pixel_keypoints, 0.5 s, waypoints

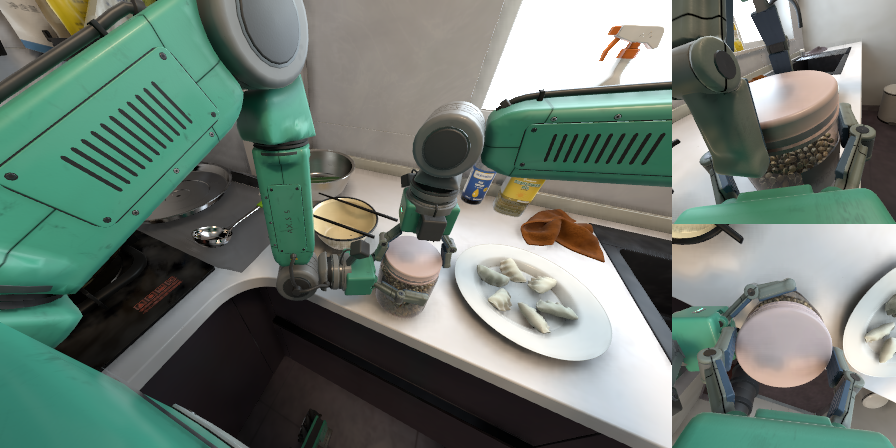R 138 64 409, 1 77 64, 99 8 -11, 100. L 147 88 430, 99 0 10, 8 65 -76, 106. Base. Head 24 40. Camera 1254, 0 -76 -65

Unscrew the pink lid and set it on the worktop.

R596446444546530454610539455 L514570502586607510566534495 B500500500
